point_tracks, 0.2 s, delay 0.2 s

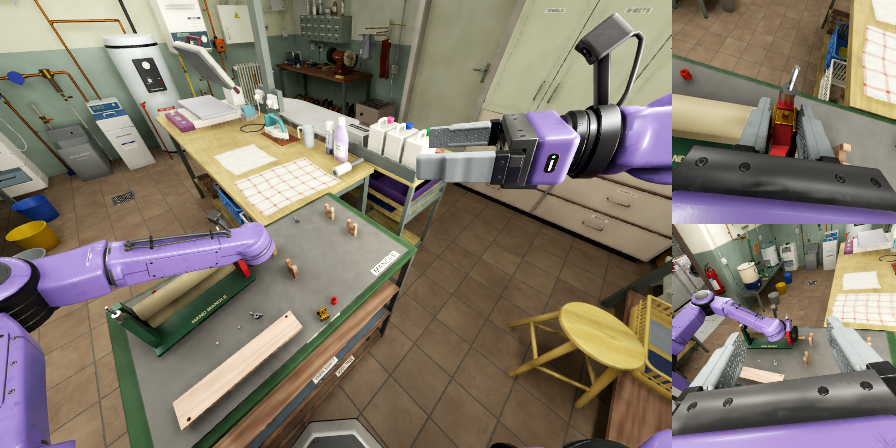R 127 -96 292, -88 -10 46, 43 -59 69, 94. L -319 54 655, -65 5 76, 63 -53 57, 33. Base. Camera 1502, 0 -72 -69
0: (555.4, 143.8, 0.236)
1: (425.9, 167.8, 0.253)
2: (437.4, 135.5, 0.331)
10: (239.2, 242.0, 0.564)
11: (233.9, 236.4, 0.670)
12: (217.7, 246.8, 0.640)
base: (0.000, 0.000, 0.000)

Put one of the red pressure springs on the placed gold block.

10: (235.0, 233.4, 0.532)
11: (232.6, 227.9, 0.641)
12: (214.9, 237.9, 0.612)
